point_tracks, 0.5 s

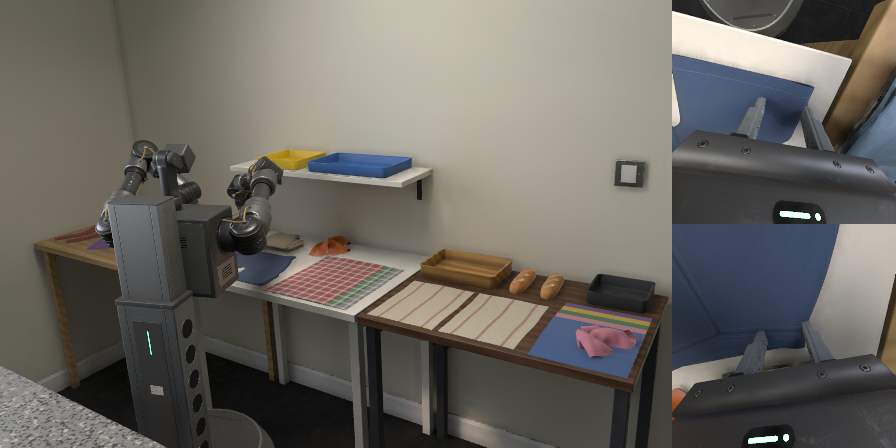R -364 99 2591, 5 96 28, -82 -12 56, 50. L -554 150 2455, 5 96 29, -82 -12 56, 50. Base. Camera 1645, -6 -96 -29
0: (247.1, 219.3, 2.557)
1: (255.9, 247.4, 2.571)
2: (243.8, 245.1, 2.610)
10: (194.5, 231.9, 2.420)
11: (192.1, 258.8, 2.475)
12: (204.1, 261.5, 2.435)
base: (0.000, 0.000, 0.000)

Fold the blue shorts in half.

0: (247.1, 220.7, 2.558)
1: (255.9, 248.8, 2.572)
2: (243.8, 246.5, 2.611)
10: (194.5, 233.3, 2.422)
11: (192.2, 260.2, 2.476)
12: (204.1, 263.0, 2.437)
